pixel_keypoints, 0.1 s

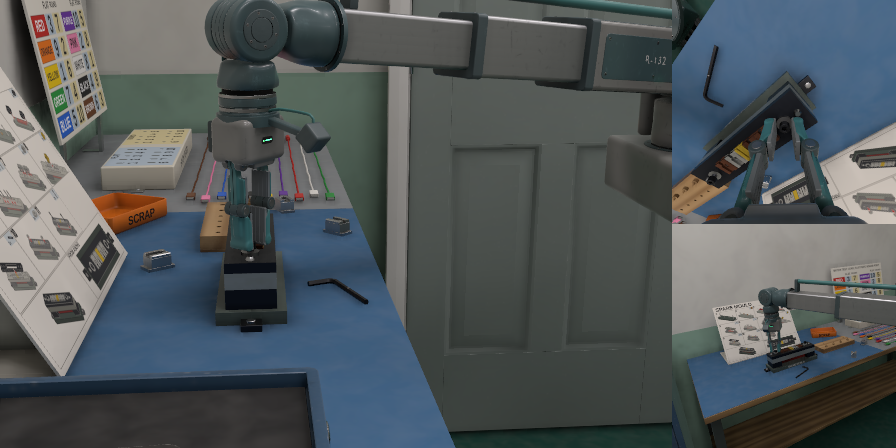R -97 11 1024, 0 97 26, -56 21 -80, 19. Base. Camera 1217, 0 -97 -25

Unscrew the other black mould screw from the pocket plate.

R412356500431511490398514510 B500500500
